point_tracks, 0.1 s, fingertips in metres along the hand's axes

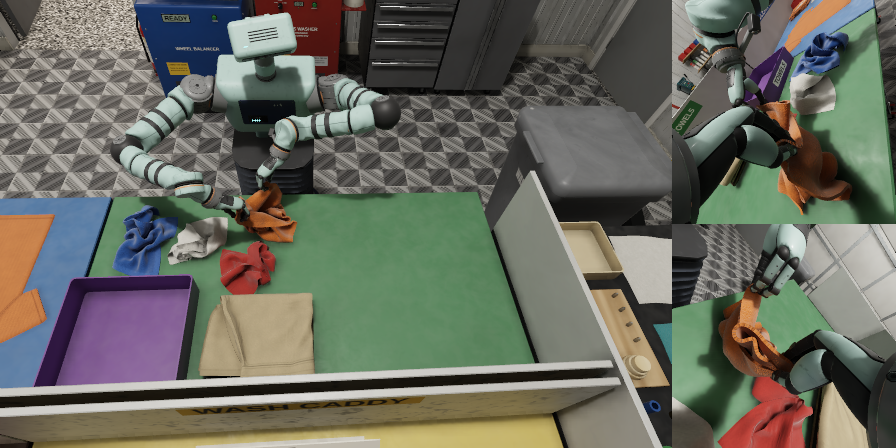R -301 -20 1244, -1 58 81, 99 -8 7, 2, tips 13 36 102, 18 51 105, 5 50 105. L -224 -124 1307, -9 61 79, 63 -58 51, 0, tips 15 -37 103, 18 -47 105, 5 -45 103. Base. Camera 1953, 5 -58 -81
0: (229.2, 191.3, 1.146)
1: (233.4, 216.8, 1.243)
2: (240.6, 216.2, 1.245)
3 thumb: (0.013, 0.036, 0.102)
4 index: (0.018, 0.051, 0.105)
5 middle: (0.005, 0.050, 0.105)
10: (263.6, 157.2, 1.212)
11: (267.8, 182.9, 1.312)
12: (263.4, 186.2, 1.302)
13 thumb: (0.015, -0.037, 0.103)
14 index: (0.018, -0.047, 0.105)
15 middle: (0.005, -0.045, 0.103)
base: (0.000, 0.000, 0.000)

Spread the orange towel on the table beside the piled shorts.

0: (223.7, 185.2, 1.123)
1: (230.2, 211.6, 1.220)
2: (236.8, 211.4, 1.220)
3 thumb: (0.018, 0.064, 0.086)
4 index: (0.016, 0.028, 0.094)
5 middle: (0.004, 0.038, 0.099)
10: (270.7, 155.0, 1.187)
11: (273.7, 182.0, 1.286)
12: (269.0, 185.1, 1.275)
13 thumb: (0.018, -0.065, 0.085)
14 index: (0.016, -0.024, 0.093)
15 middle: (0.004, -0.037, 0.099)
